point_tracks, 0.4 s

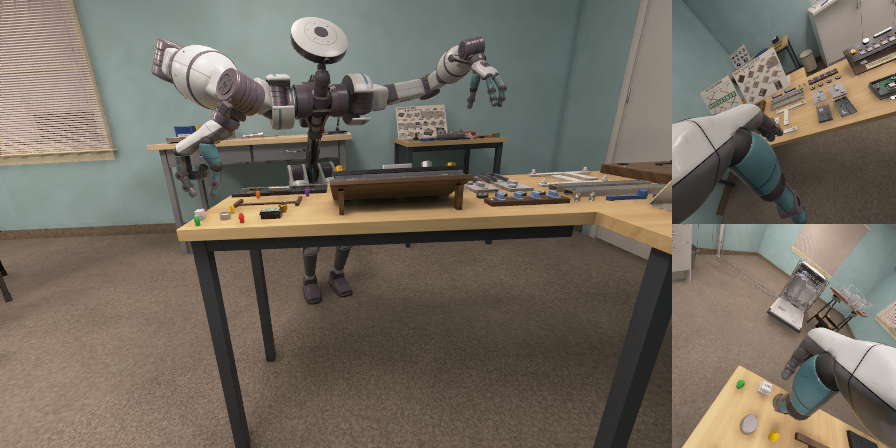R -332 -85 753, 1 95 32, -100 0 6, 14, tips 21 34 153, 23 83 155, 9 54 93. L 595 -490 1229, 5 95 31, -30 -28 91, 119, tips 22 14 152, 30 -130 154, 6 -130 154. Base. Camera 969, -5 -95 -31
0: (193.6, 138.7, 0.715)
1: (208.2, 188.7, 0.752)
2: (194.7, 188.8, 0.754)
3: (0.021, 0.034, 0.153)
4: (0.023, 0.083, 0.155)
5: (0.009, 0.054, 0.093)
10: (484.5, 69.7, 1.191)
11: (469.4, 103.7, 1.292)
12: (495.0, 100.9, 1.165)
13: (0.022, 0.014, 0.152)
14: (0.030, -0.130, 0.154)
15: (0.006, -0.130, 0.154)
base: (0.000, 0.000, 0.000)

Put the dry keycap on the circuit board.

0: (192.9, 141.9, 0.716)
1: (206.8, 191.8, 0.752)
2: (193.5, 191.8, 0.753)
10: (484.6, 69.7, 1.191)
11: (469.5, 103.8, 1.292)
12: (495.1, 101.0, 1.166)
